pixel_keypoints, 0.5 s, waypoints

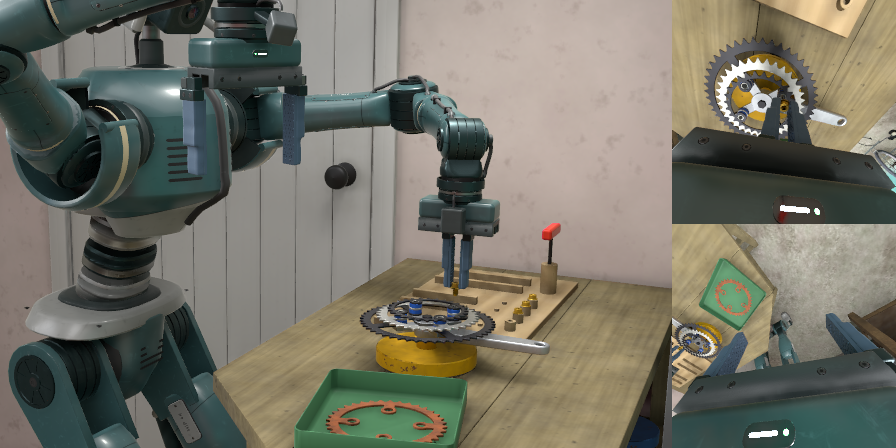R -93 -68 1003, -1 98 21, -74 13 -66, 110. L 179 82 1444, -2 98 20, 93 9 -35, 12. Base. Camera 1339, 1 -98 -20

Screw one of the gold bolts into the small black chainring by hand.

R410224500 L621469500627589501608586499 B500500500
